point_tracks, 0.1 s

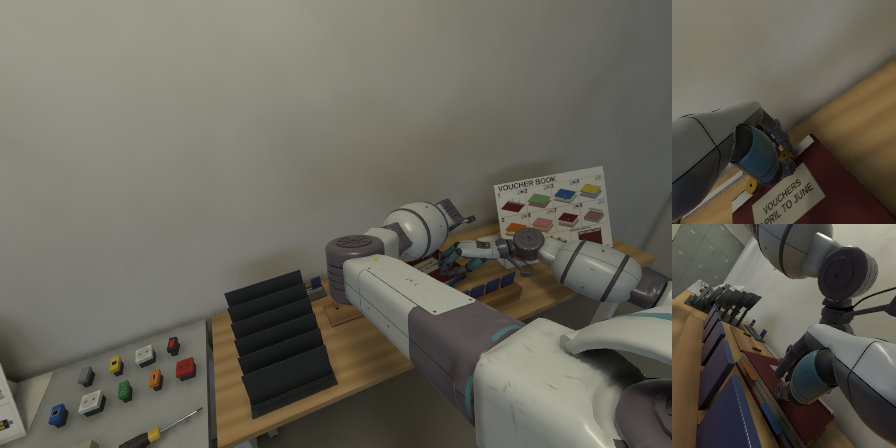R 376 158 1064, -48 65 59, -85 -51 -13, 6, tips 21 45 153, 33 71 155, 9 72 154. L 327 99 1163, 8 83 55, 31 50 -81, 12, tips 26 -42 153, 33 -77 155, 8 -73 153. Base. Camera 822, -10 -83 -55
0: (473.4, 248.6, 0.993)
1: (450.1, 271.9, 1.066)
2: (443.9, 268.1, 1.063)
3: (0.021, 0.045, 0.153)
4: (0.033, 0.071, 0.155)
5: (0.009, 0.072, 0.154)
10: (426.6, 222.7, 1.098)
11: (426.5, 252.5, 1.150)
12: (421.8, 247.5, 1.177)
13: (0.026, -0.042, 0.153)
14: (0.033, -0.077, 0.155)
15: (0.008, -0.073, 0.153)
base: (0.000, 0.000, 0.000)

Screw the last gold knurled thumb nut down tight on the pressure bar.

0: (472.9, 250.4, 0.998)
1: (451.4, 274.6, 1.071)
2: (442.1, 268.9, 1.067)
3: (0.020, 0.032, 0.156)
4: (0.034, 0.071, 0.155)
5: (0.009, 0.071, 0.154)
10: (426.7, 222.9, 1.100)
11: (425.7, 251.7, 1.157)
12: (422.9, 248.6, 1.173)
13: (0.020, -0.069, 0.142)
14: (0.032, -0.062, 0.149)
15: (0.008, -0.063, 0.149)
base: (0.000, 0.000, 0.001)
